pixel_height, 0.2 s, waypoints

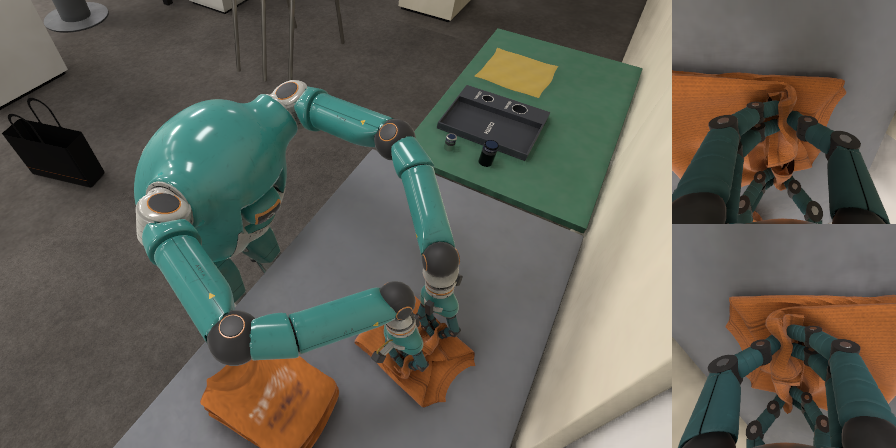R 162 955 370, 21 97 -13, -67 24 70, 4, tips 0 -10 143, 12 11 145, -12 11 145. L 239 957 444, 12 97 -21, 68 -23 -69, 3, tips 0 11 143, 12 -10 145, -12 -10 145. Base. Camera 1000, 0 78 63, 100 0 0

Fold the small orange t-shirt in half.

R408362045499500500520t500487502i500511502m500511502 L438331043499500499520t500512502i500488502m500488502 B499500500
